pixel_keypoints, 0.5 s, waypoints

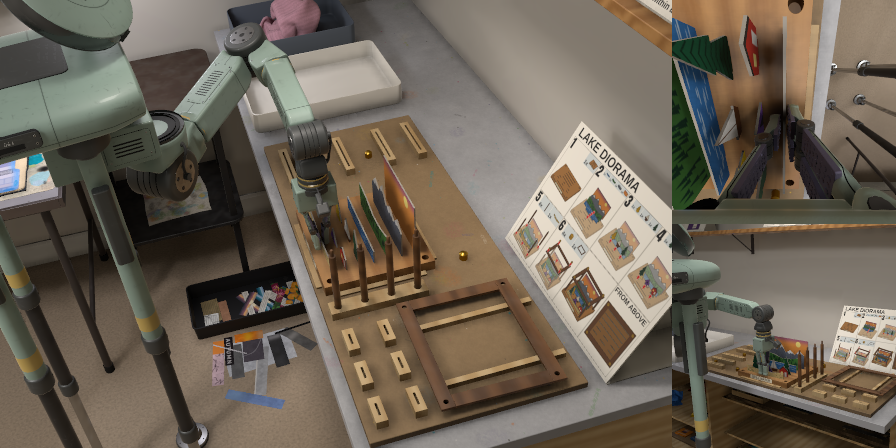R -34 27 1665, 8 77 63, -96 23 -15, 8. Base. Camera 1126, -9 -77 -63

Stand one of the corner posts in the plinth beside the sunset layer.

R482411464499478467476486465 B500500500
